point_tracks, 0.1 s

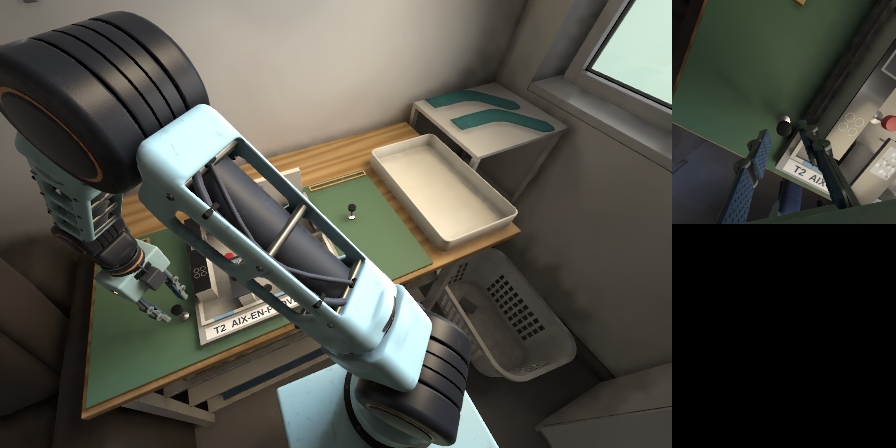R -379 183 666, 0 63 78, 36 -72 59, 45. Base. Camera 729, 0 -63 -78
0: (142.7, 277.3, 0.573)
1: (159.4, 315.7, 0.647)
2: (179.2, 290.6, 0.685)
base: (0.000, 0.000, 0.000)

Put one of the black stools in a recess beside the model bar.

0: (146.7, 281.2, 0.585)
1: (162.6, 318.5, 0.659)
2: (181.9, 293.6, 0.698)
